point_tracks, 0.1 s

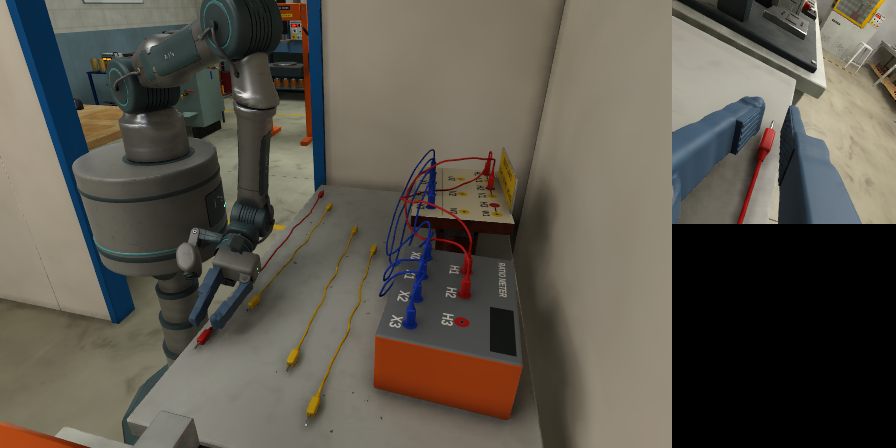R -240 166 745, -25 73 -64, -97 -23 12, 21. Base. Camera 532, -2 -89 -46
0: (226.8, 263.7, 0.822)
1: (209.5, 320.2, 0.743)
2: (188.2, 314.4, 0.748)
base: (0.000, 0.000, 0.000)

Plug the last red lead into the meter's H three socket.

0: (227.0, 266.6, 0.827)
1: (210.0, 323.3, 0.749)
2: (188.8, 317.5, 0.754)
